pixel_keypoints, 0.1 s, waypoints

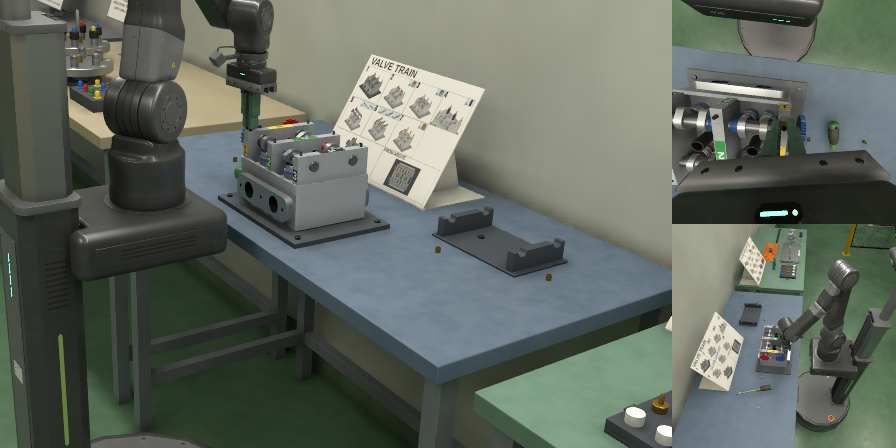R -183 -218 1931, -5 93 37, -73 -29 63, 9. Base. Camera 695, 5 -93 -36

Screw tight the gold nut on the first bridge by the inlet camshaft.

R415263500416348500413345501 B500500500
